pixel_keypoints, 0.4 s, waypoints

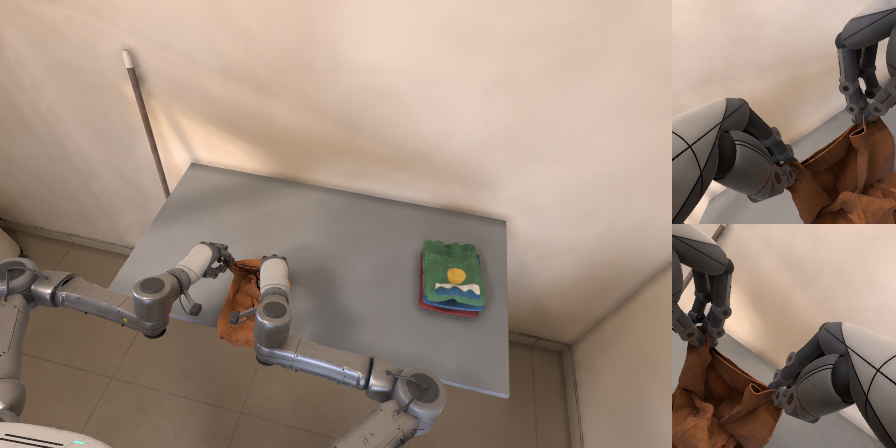R -172 129 1082, -11 14 98, 1 -99 14, 0, tips 19 51 132, 26 59 137, 7 59 137, -11 52 131. L -292 108 1098, 28 21 94, -35 93 -10, 0, tips 18 -49 132, 25 -60 136, 6 -59 135, -11 -53 131. Base. Camera 1104, 1 -62 -79

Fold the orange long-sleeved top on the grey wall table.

R426605484430603488429592486t501511495i496486494m500491495r500500500 L357585484384590487387578486t500490496i498512495m500505498r500500500 B500500500
